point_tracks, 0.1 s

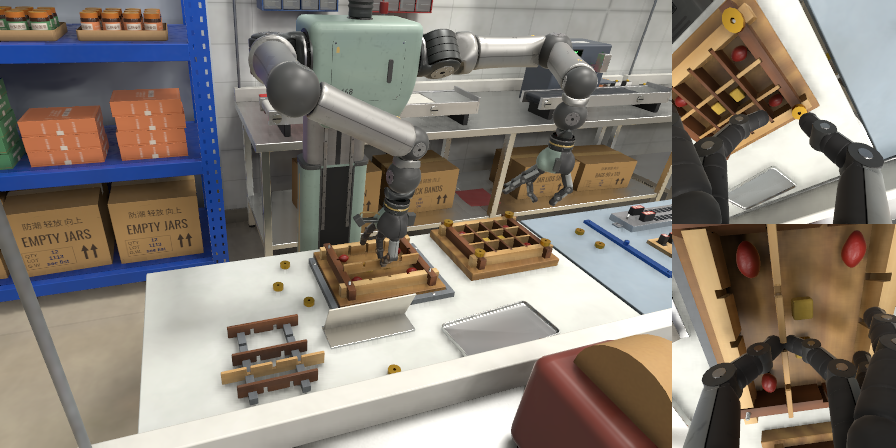R 117 86 1135, -14 82 55, -30 -56 77, 0, tips 0 -10 145, 23 78 145, 0 7 146, -23 77 145. L 574 -70 1249, -5 86 50, 94 21 -28, 28, tips 0 24 145, 23 -101 131, 0 -22 147, -23 -103 129. Base. Camera 713, 4 -86 -50
0: (391.7, 217.6, 1.070)
1: (383.0, 259.8, 1.128)
2: (380.0, 254.9, 1.143)
3: (0.000, -0.010, 0.145)
4: (0.023, 0.078, 0.145)
5: (0.000, 0.007, 0.146)
6: (-0.023, 0.077, 0.145)
10: (555.8, 156.7, 1.188)
11: (552.4, 199.2, 1.242)
12: (533.8, 195.7, 1.255)
13: (0.000, 0.024, 0.145)
14: (0.023, -0.101, 0.131)
15: (0.000, -0.022, 0.147)
16: (-0.023, -0.103, 0.129)
base: (0.000, 0.000, 0.000)

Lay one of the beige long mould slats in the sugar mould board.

0: (391.4, 219.5, 1.072)
1: (382.8, 261.7, 1.130)
2: (379.8, 256.7, 1.145)
3: (0.000, 0.003, 0.139)
5: (0.000, -0.012, 0.137)
10: (555.7, 156.7, 1.188)
11: (552.4, 199.2, 1.242)
12: (533.8, 195.7, 1.255)
13: (0.000, 0.024, 0.144)
14: (0.023, -0.103, 0.128)
